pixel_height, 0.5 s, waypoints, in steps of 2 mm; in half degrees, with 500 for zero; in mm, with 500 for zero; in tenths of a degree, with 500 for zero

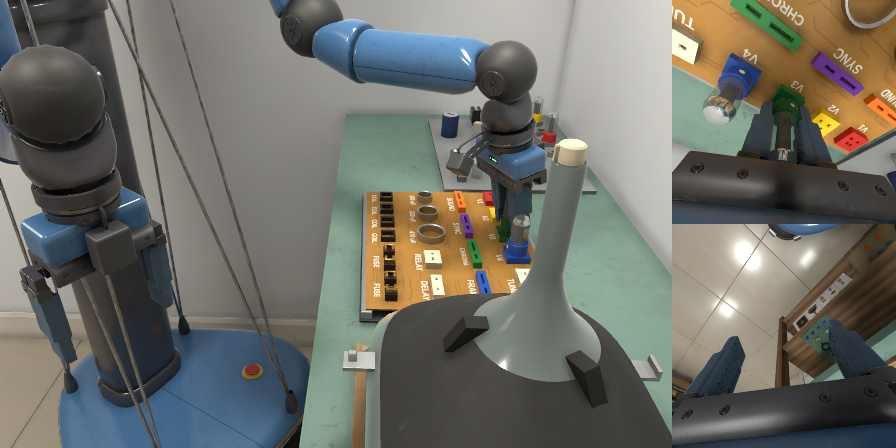R -223 359 439, 0 100 0, 66 0 75, 94. L 251 420 730, 19 98 7, -35 0 94, 26. Base. Camera 1221, -1 51 86, 100 2 0

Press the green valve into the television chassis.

R115317431500500500500 L507225392500499501474 B500499500
